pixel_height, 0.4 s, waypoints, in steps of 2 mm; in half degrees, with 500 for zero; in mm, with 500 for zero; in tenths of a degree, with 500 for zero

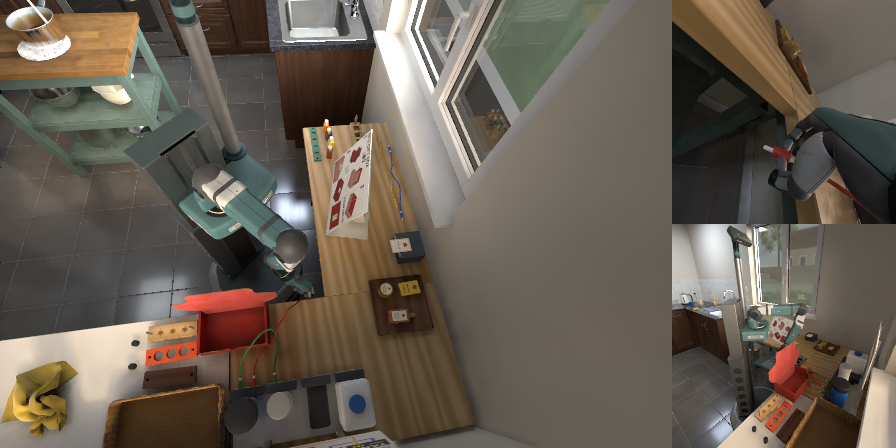R -53 1308 302, 4 94 -34, 91 -17 -37, 4, tips 17 32 107, 18 58 108, 6 44 74. Base. Camera 2037, 6 89 44, 100 -6 0

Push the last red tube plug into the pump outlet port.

R304294368501500500496t501508496i501492495m500500495 B500500500
